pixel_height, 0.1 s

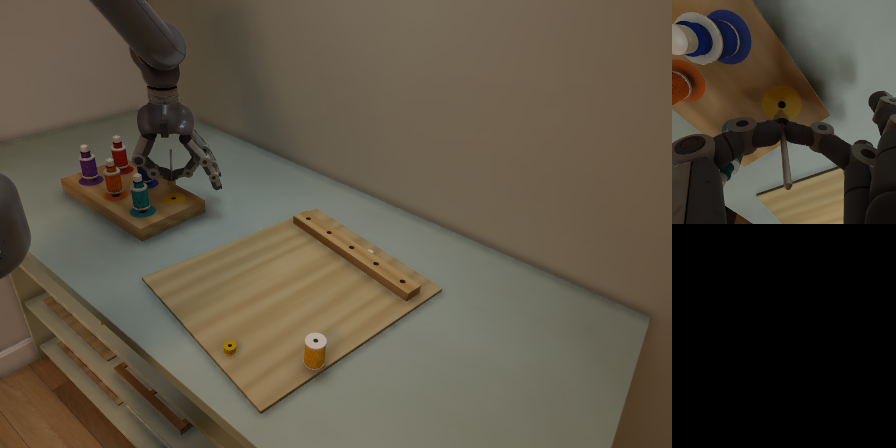R -323 516 961, 0 100 -1, 97 0 23, 0, tips 0 -14 157, 30 95 176, 0 9 159, -30 95 176. Base. Camera 606, 5 53 84, 100 -8 0

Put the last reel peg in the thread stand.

R170180079501502501499t500504498i500500500m500493496r500500500 B500500500
